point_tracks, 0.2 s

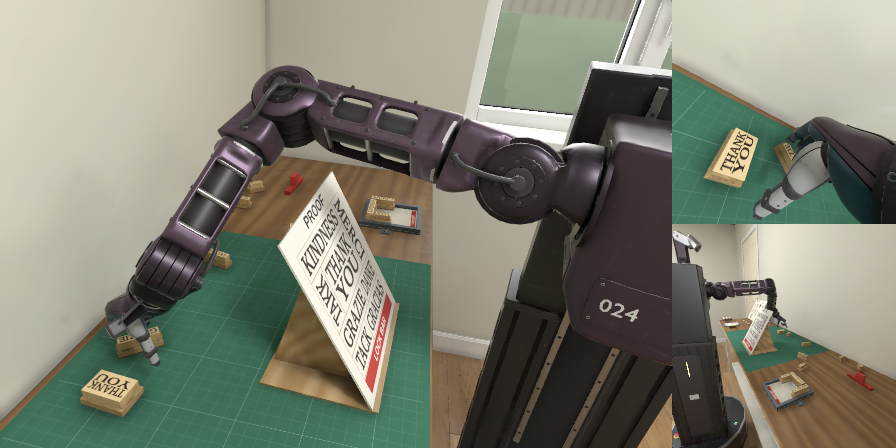R -302 182 648, -6 87 48, -85 -30 44, 55, tips 13 -7 104, 13 86 105, 5 37 62, -8 34 56, -18 33 50. Base. Camera 1363, 7 -87 -48
0: (118.4, 279.7, 0.590)
1: (149.5, 355.7, 0.631)
2: (117.2, 334.2, 0.664)
3: (0.013, -0.007, 0.104)
4: (0.013, 0.086, 0.105)
5: (0.005, 0.037, 0.062)
6: (-0.008, 0.034, 0.056)
7: (-0.018, 0.033, 0.050)
base: (0.000, 0.000, 0.000)

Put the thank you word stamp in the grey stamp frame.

0: (95.2, 296.6, 0.569)
1: (133.6, 370.1, 0.617)
2: (91.6, 354.9, 0.636)
3: (0.013, -0.007, 0.105)
5: (0.005, 0.037, 0.061)
7: (-0.018, 0.033, 0.051)
